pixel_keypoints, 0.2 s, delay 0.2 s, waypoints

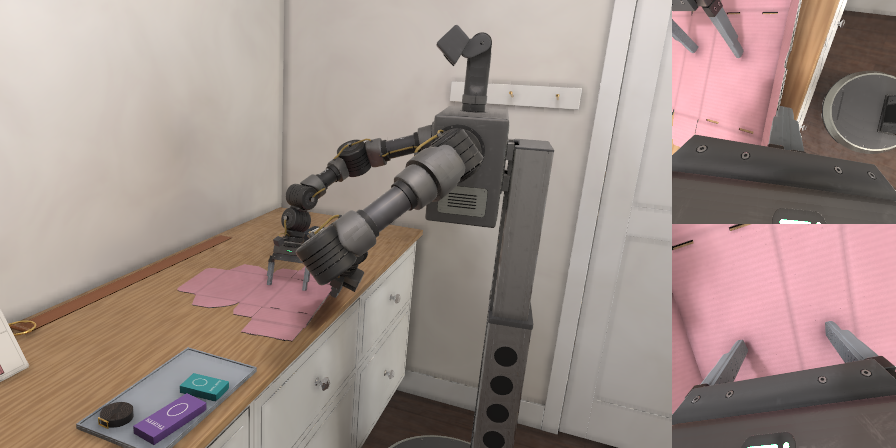R -157 193 1768, -14 99 -5, -96 -12 26, 109. L -3 199 1610, -21 65 73, 89 44 -14, 0. Base. Camera 708, 4 -96 -28

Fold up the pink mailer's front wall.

R456538501470597501431588502 L486559510482597509474592510 B500500500
